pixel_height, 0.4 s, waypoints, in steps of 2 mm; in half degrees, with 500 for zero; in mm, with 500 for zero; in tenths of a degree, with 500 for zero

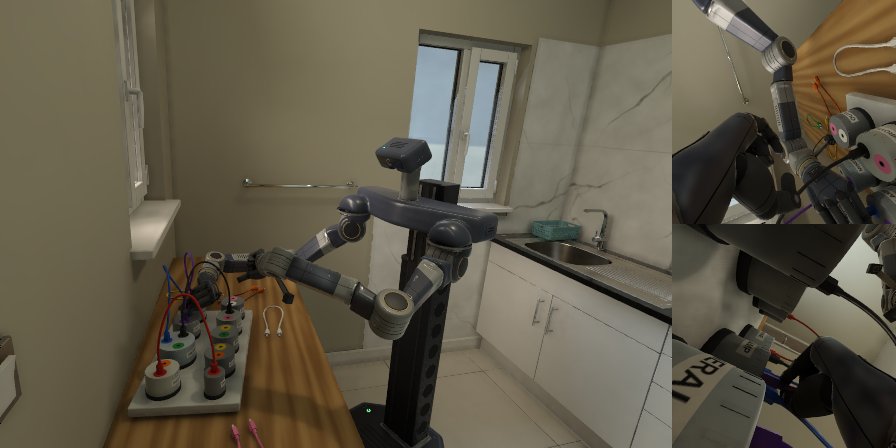R -418 559 1007, -56 23 -79, 81 -3 -58, 0, tips 7 46 122, 16 56 127, 7 45 63, -10 43 56, -22 42 51. L -251 461 1055, -84 47 28, -32 0 -95, 15, tips 17 -25 107, 17 -68 108, 7 -44 74, -10 -40 66, -21 -39 59. Base. Camera 1504, 2 26 97, 100 -6 0

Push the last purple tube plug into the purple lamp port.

R181312467501500500500t510516493i506471487m500500500r500500500l500500500 L242275521500500500501t500501500i500500500m500500500r500500500l500500499 B500500500
